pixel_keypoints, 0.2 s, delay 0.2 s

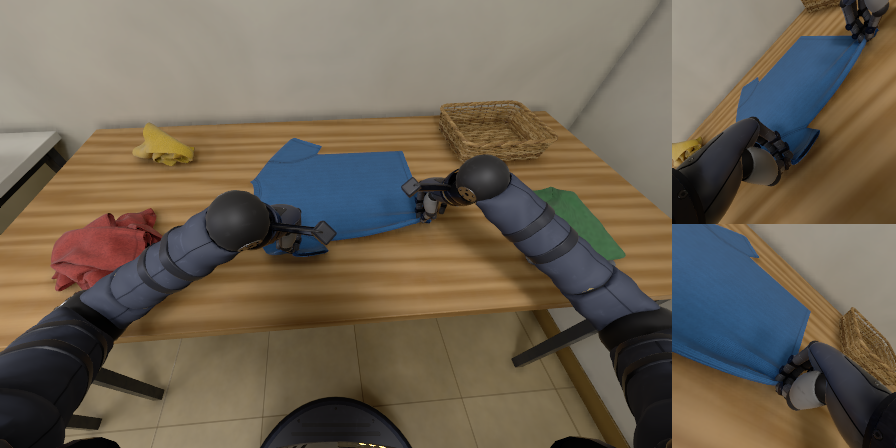R 202 -16 630, 0 67 74, -7 -74 67, 0, tips 15 43 123, 21 56 125, 4 53 124, -12 49 122, -28 52 109. L -88 49 541, -1 66 75, -15 74 -65, 0, tips 13 -46 121, 21 -54 124, 4 -55 125, -12 -50 122, -27 -53 109. Base. Head 0 50. Camera 497, 0 -64 -77

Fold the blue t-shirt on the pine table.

R598408504587481489584470499t506535479i499477489m501491495r500500500l500500500 L445419497452502485455491488t507469481i498519491m501511494r500499500l500501500 B500500500
